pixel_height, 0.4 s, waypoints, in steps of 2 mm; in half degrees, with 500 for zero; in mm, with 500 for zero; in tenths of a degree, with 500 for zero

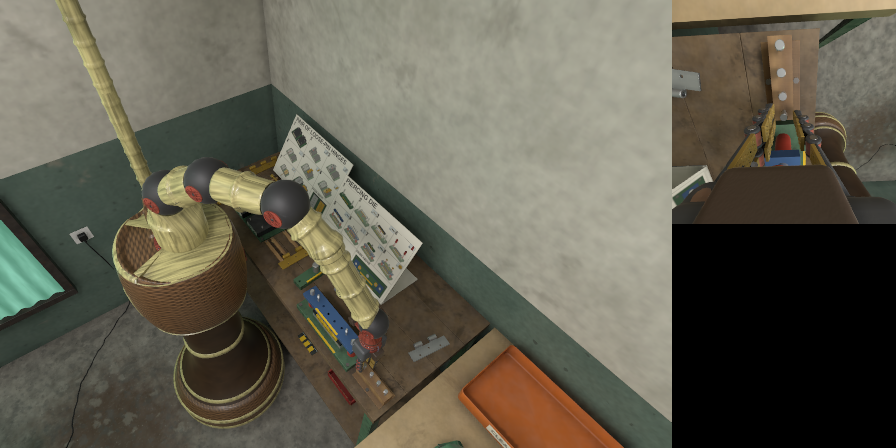R 125 1274 509, 0 100 0, -80 0 -60, 30. Base. Camera 2173, 2 76 65, 100 -3 0

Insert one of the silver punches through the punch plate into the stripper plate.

R364363449500500499470 B500500500
